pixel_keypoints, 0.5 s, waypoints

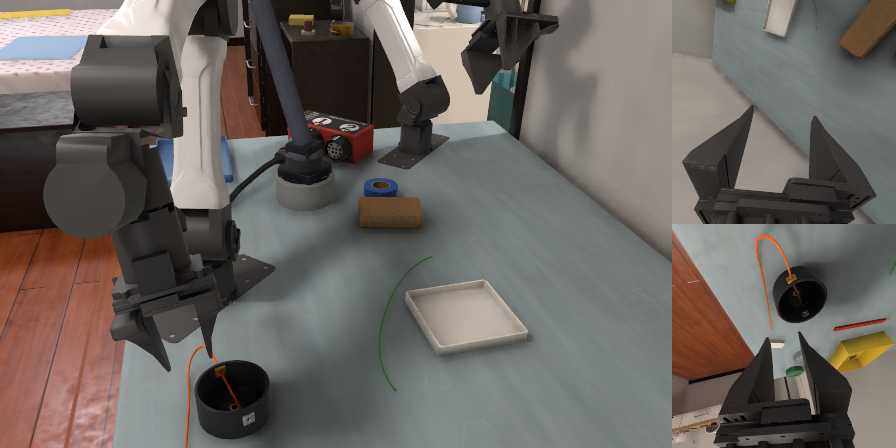R -141 122 592, 23 95 19, 94 -27 21, 37. L 238 -227 958, 11 96 -25, -32 27 91, 75. Camera 489, 1 -87 -49

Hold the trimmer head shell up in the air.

R316536467339728484385676524 L636162464639290476651250466
